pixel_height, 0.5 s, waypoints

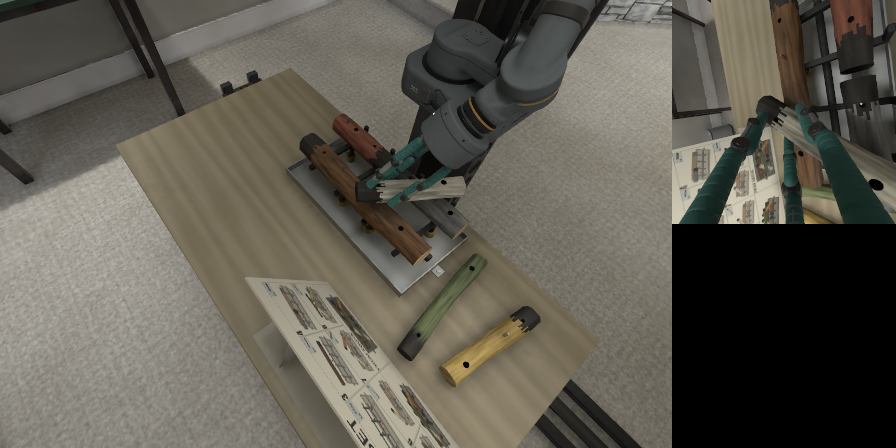R 119 533 403, -55 83 -3, 32 25 91, 50. Base. Camera 714, 3 86 51, 100 -4 0

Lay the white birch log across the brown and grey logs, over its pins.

R384189169501500499491
